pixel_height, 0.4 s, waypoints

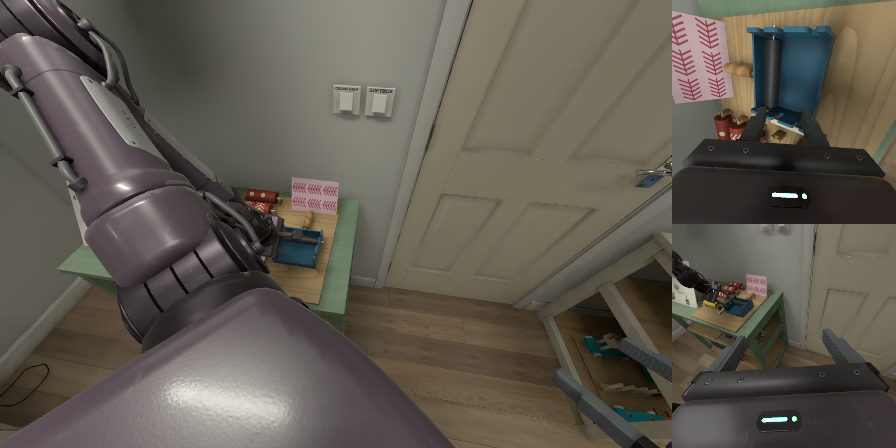R 335 346 68, -29 42 86, 95 2 31, 110. L -170 588 452, 9 87 49, -15 50 -85, 50. Base. Camera 690, 0 75 66, 100 0 0

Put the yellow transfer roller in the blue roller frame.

R601365344500500500500 L236246099500499500500 B500500500
